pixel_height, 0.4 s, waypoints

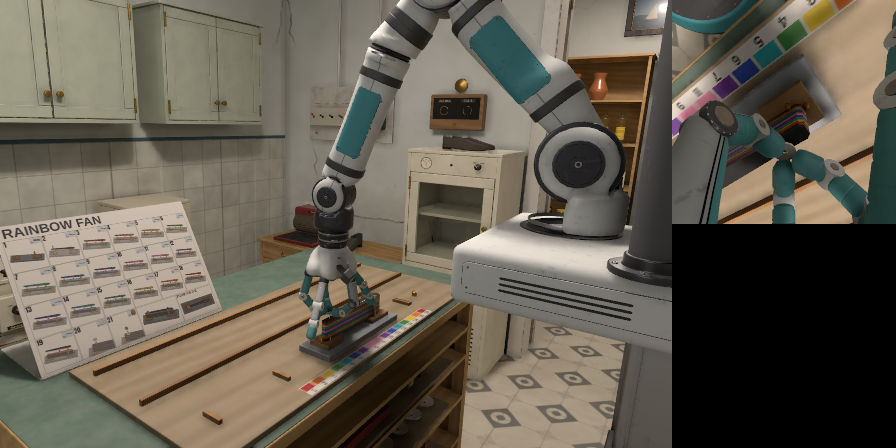R -2 390 911, -1 100 3, -81 -2 59, 12, tips 0 -13 132, 106 -35 135, 8 12 132, -9 12 133, -102 -33 138. Base. Camera 480, 0 21 98, 100 -2 0

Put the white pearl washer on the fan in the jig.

R330316082500500500488t500501499i500500500m500498499r502497497l500500500 B500500500
